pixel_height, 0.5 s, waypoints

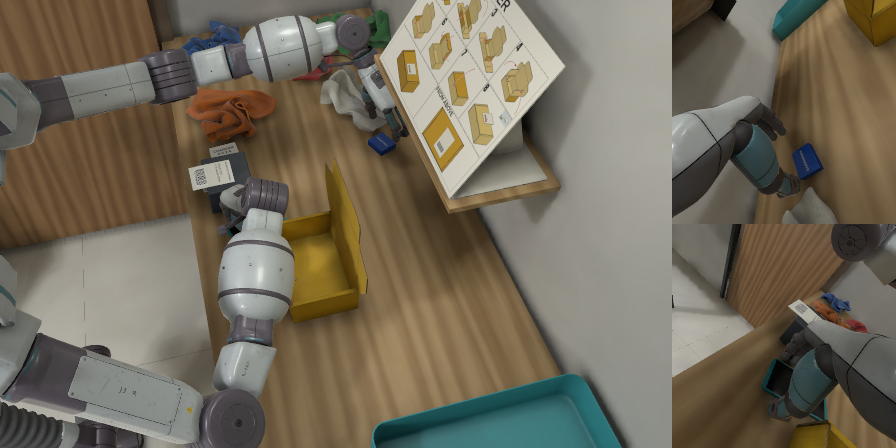R -226 1218 967, -1 100 3, -51 -3 86, 78, tips 21 8 153, 30 106 154, 6 106 155. L 123 1158 1265, 15 98 12, -62 0 78, 80, tips 21 -8 153, 30 -108 154, 6 -108 154. Base. Camera 1239, 0 78 63, 100 0 0

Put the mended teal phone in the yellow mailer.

R241229016497500500469t501513500i500487500m500488500 L385123080500500500499t500500500i500500500m500500500 B500500500
